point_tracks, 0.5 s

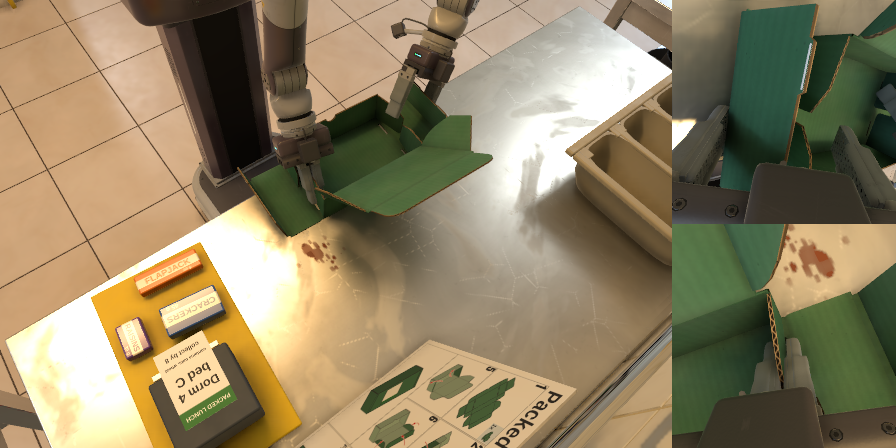R -38 -55 887, 21 88 43, -92 33 -22, 6. L 146 -226 952, -34 83 44, -66 12 -74, 94. Base. Camera 776, 4 -48 -88
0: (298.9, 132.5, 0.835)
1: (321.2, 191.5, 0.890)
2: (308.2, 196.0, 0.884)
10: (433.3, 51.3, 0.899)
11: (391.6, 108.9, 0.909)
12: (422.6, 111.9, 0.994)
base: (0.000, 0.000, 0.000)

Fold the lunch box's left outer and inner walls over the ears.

0: (298.1, 136.3, 0.846)
1: (319.4, 194.9, 0.899)
2: (309.7, 198.4, 0.895)
10: (429.9, 42.3, 0.864)
11: (384.0, 97.4, 0.858)
12: (412.6, 108.2, 0.951)
base: (0.000, 0.000, -0.001)
